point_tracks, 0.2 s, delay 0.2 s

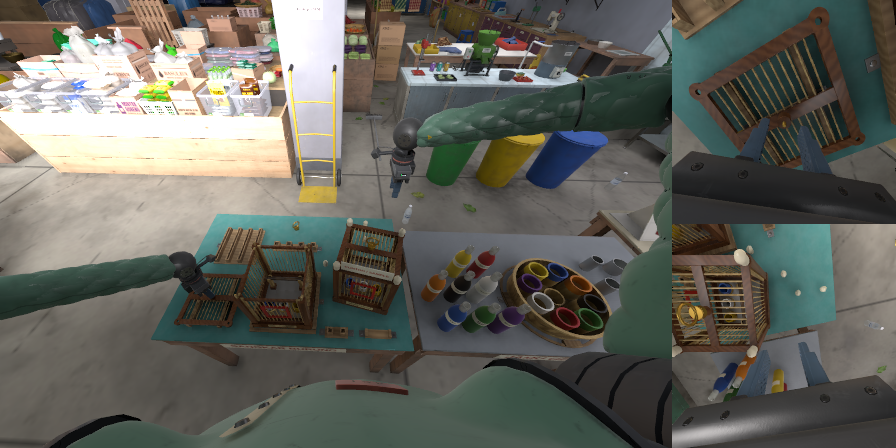R 208 -123 804, 0 65 76, 3 -76 65, 40. L -513 271 898, 0 65 76, 74 51 -44, 40. Base. Head -7 49. Camera 1678, 0 -65 -76
0: (400.6, 159.7, 0.713)
1: (394.2, 194.4, 0.784)
2: (392.0, 183.4, 0.824)
10: (192.7, 276.3, 0.808)
11: (210.8, 295.4, 0.885)
12: (203.5, 285.7, 0.912)
base: (0.000, 0.000, 0.000)
head: (-0.120, 0.849)

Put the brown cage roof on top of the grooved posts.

0: (400.7, 159.7, 0.713)
1: (394.3, 194.4, 0.784)
2: (392.0, 183.4, 0.823)
10: (193.4, 277.1, 0.811)
11: (211.4, 296.0, 0.889)
12: (204.1, 286.3, 0.915)
head: (-0.117, 0.849)
